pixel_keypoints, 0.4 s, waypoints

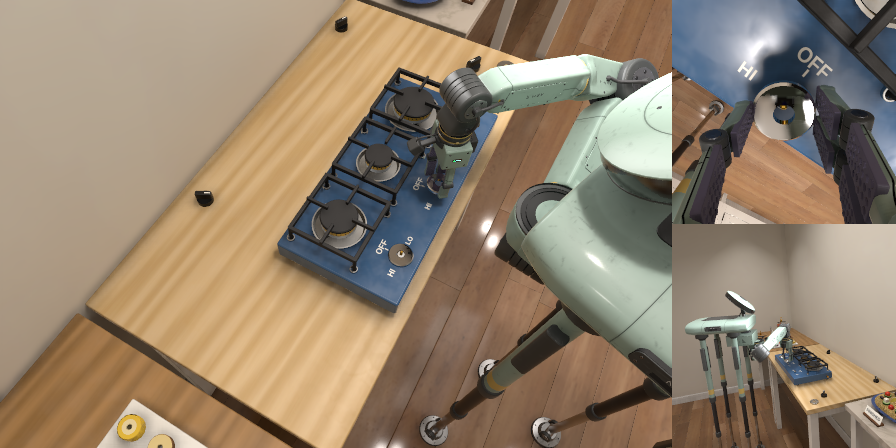R 220 -94 1061, 0 50 86, -16 -85 50, 50. Base. Camera 983, 0 -50 -87

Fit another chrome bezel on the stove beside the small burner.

R611383508604454509597418506 B500500500
